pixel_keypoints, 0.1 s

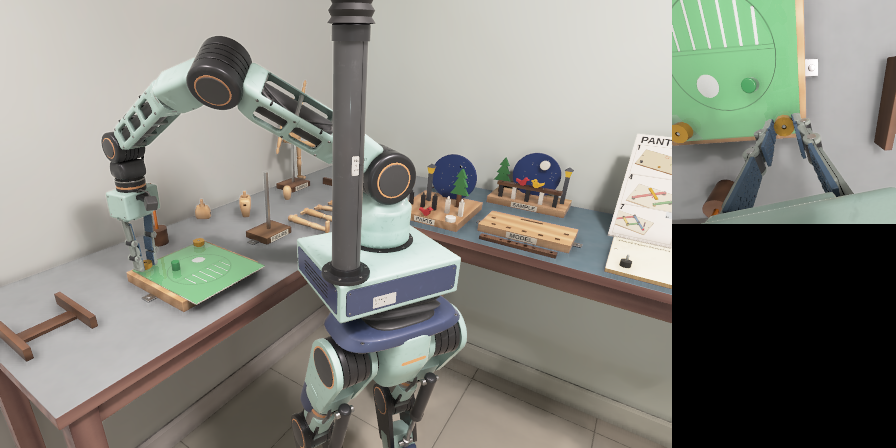R -466 86 1048, -1 92 40, -42 36 -84, 28. Base. Camera 1438, 1 -92 -40

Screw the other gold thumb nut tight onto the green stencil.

R301483498312548488306553510 B500500500
